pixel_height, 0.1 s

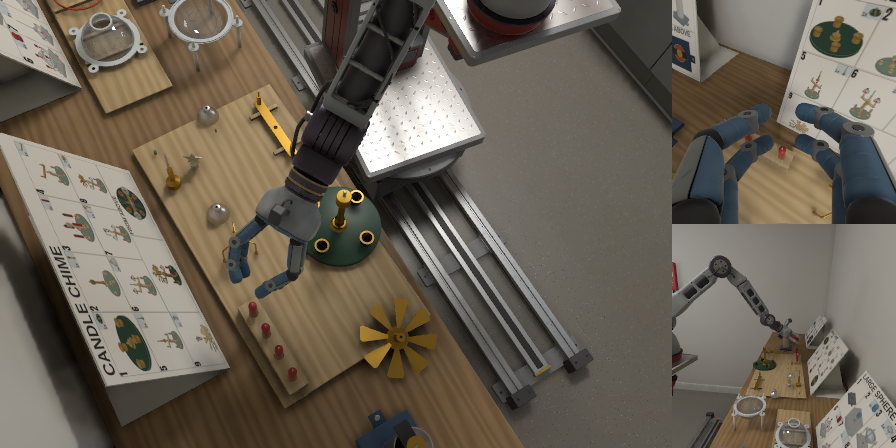R -54 959 318, -45 56 -70, -86 -5 51, 24, tips 18 -20 146, 18 20 146, -18 20 146, -18 -19 146. Base. Camera 1143, 7 92 39, 100 -7 0

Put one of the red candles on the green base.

R247291154488483504501t500500500i500501500m500501500r500499500 B500500500
